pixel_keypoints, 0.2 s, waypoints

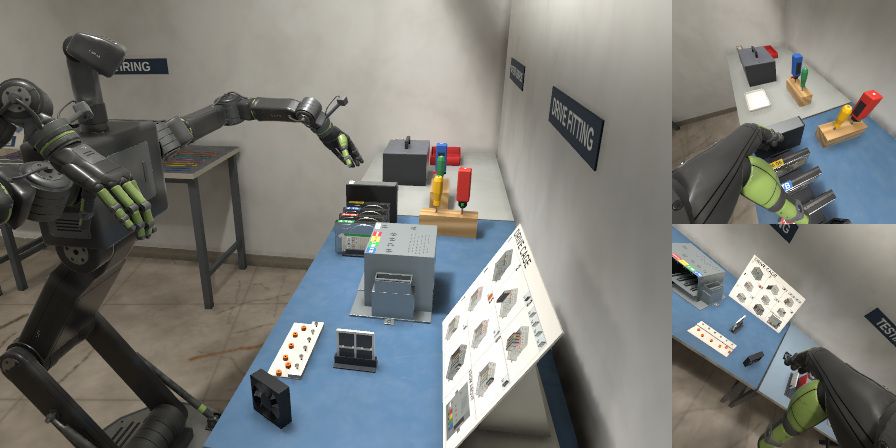R -356 2 827, 2 93 37, 98 6 -21, 96, tips 15 -12 123, 21 106 124, 4 106 125, -13 107 122, -28 104 102. L 59 -196 1622, 50 87 2, -30 19 -93, 96, tips 15 12 123, 21 -106 124, 4 -106 125, -13 -107 122, -28 -104 102. Base. Camera 676, -3 -93 -37

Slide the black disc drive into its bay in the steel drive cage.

R267393500250498500313504500 L498352506511407517521397514i500500500m500500500 B500500500
